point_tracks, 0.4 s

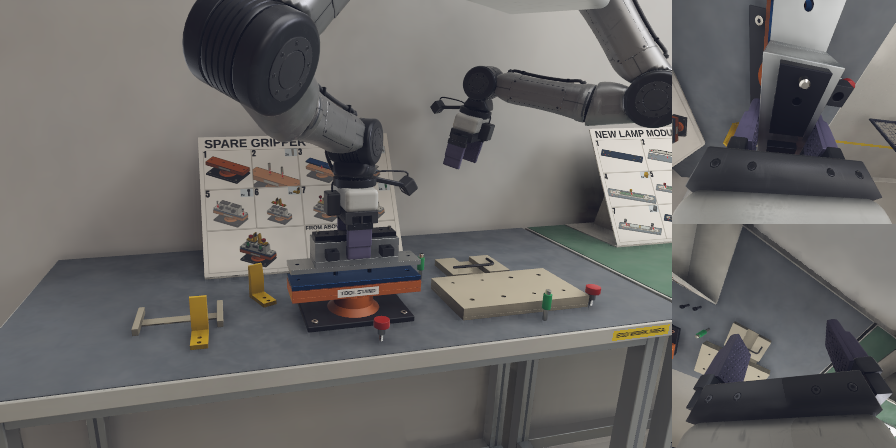R 290 -151 1162, -18 90 40, 58 -23 78, 94. L 30 36 837, 0 96 28, 22 27 -94, 50. Base. Camera 392, 0 -96 -28
0: (475.9, 106.3, 1.114)
1: (450.6, 161.0, 1.118)
2: (469.5, 154.6, 1.207)
10: (353.8, 173.3, 0.804)
11: (358.4, 251.3, 0.804)
12: (347.6, 238.2, 0.870)
base: (0.000, 0.000, 0.000)

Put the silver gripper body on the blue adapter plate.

0: (475.8, 106.3, 1.114)
1: (450.5, 161.0, 1.118)
2: (469.4, 154.6, 1.207)
10: (353.4, 175.7, 0.804)
11: (357.1, 252.6, 0.810)
12: (348.0, 240.9, 0.866)
